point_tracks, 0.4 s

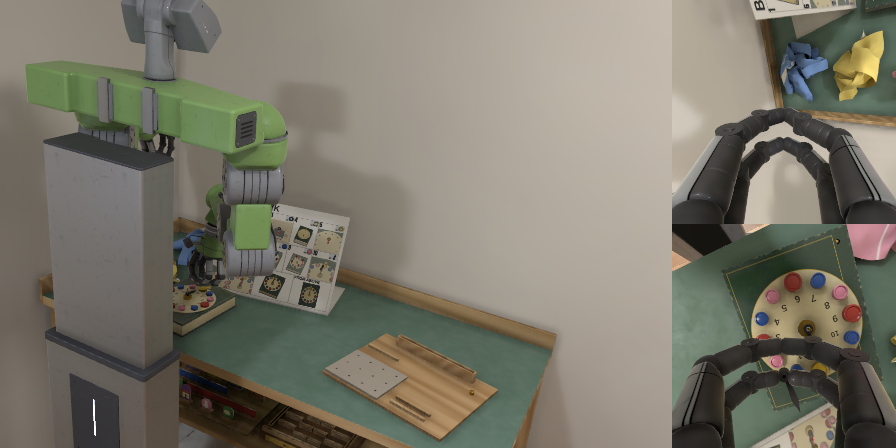R -383 172 1939, -27 94 19, -66 -33 68, 0, tips 18 -7 129, 18 4 129, -18 11 130, -18 -12 129. L -530 -219 2079, 16 63 76, -59 68 -45, 0, tips 19 4 146, 18 -5 145, -18 -5 146, -18 4 146. Base. Camera 1816, 9 -92 -37
0: (210.7, 243.8, 1.916)
1: (202.5, 284.5, 1.933)
2: (198.8, 281.8, 1.946)
3: (0.018, -0.007, 0.129)
4: (0.018, 0.004, 0.129)
5: (-0.018, 0.011, 0.130)
6: (-0.018, -0.012, 0.129)
10: (147.6, 122.3, 1.987)
11: (159.6, 153.6, 2.074)
12: (164.1, 149.5, 2.083)
13: (0.019, 0.004, 0.146)
14: (0.018, -0.005, 0.145)
15: (-0.018, -0.005, 0.146)
16: (-0.018, 0.004, 0.146)
base: (0.000, 0.000, 0.000)

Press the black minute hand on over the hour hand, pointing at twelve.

0: (190.9, 244.7, 1.912)
1: (182.5, 285.4, 1.929)
2: (179.0, 282.6, 1.942)
3: (0.018, 0.003, 0.123)
4: (0.018, -0.012, 0.118)
5: (-0.018, -0.005, 0.120)
6: (-0.018, 0.004, 0.120)
10: (147.6, 122.4, 1.988)
11: (159.6, 153.7, 2.074)
12: (164.1, 149.5, 2.083)
13: (0.019, -0.026, 0.126)
14: (0.018, 0.034, 0.116)
15: (-0.018, 0.034, 0.116)
16: (-0.018, -0.035, 0.116)
